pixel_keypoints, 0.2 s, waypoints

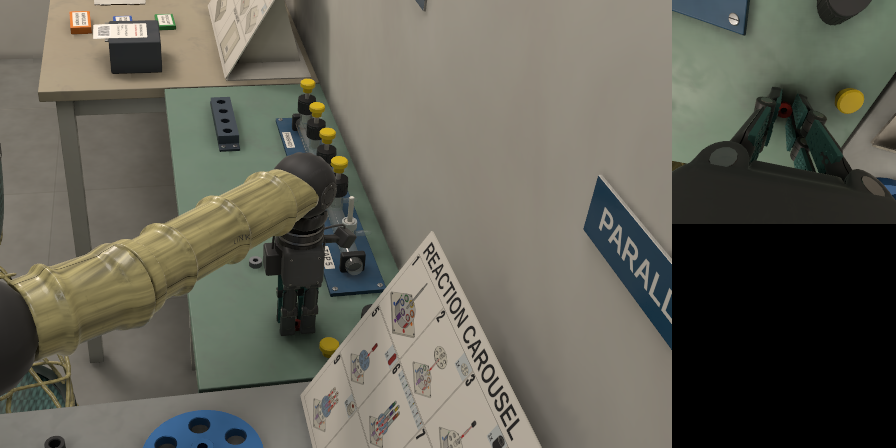R -58 137 1297, -7 81 58, 21 58 -79, 17. Camera 881, 7 -81 -58

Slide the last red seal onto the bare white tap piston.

R464538499457625497462647501
